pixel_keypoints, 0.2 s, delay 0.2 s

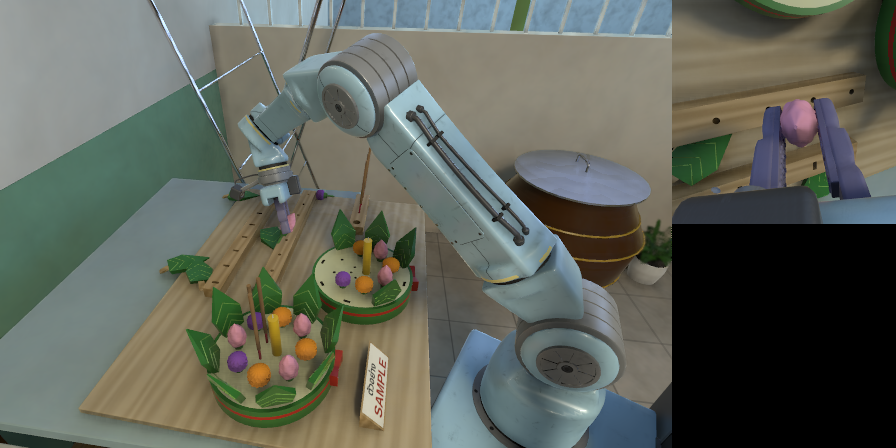R -99 2 776, 21 96 18, -2 19 -98, 20. Base. Camera 547, 1 -83 -56

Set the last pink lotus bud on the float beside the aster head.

R450433444483509444477520454 B500500500
